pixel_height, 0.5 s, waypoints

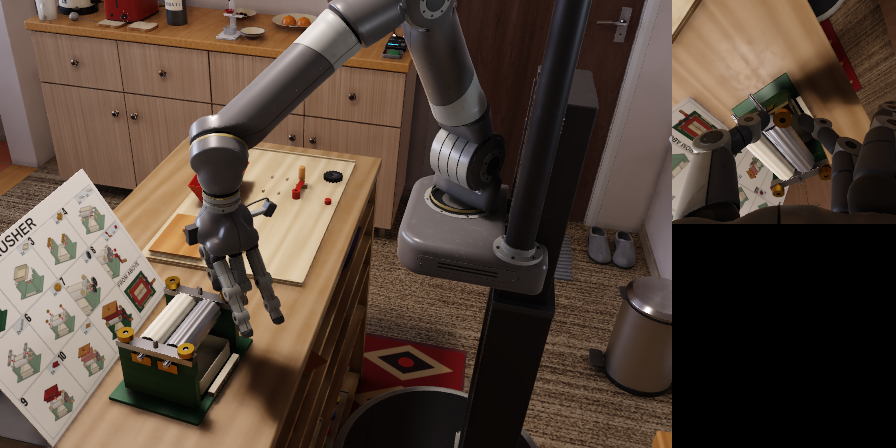R -164 731 933, 0 100 0, 58 0 -81, 37, tips 0 -32 176, 30 122 160, 0 29 178, -30 125 157. Base. Camera 877, 2 53 85, 100 -4 0

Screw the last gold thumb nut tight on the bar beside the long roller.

R227288147500500500484t500510500i500504496m500492500r500500500 B500500500
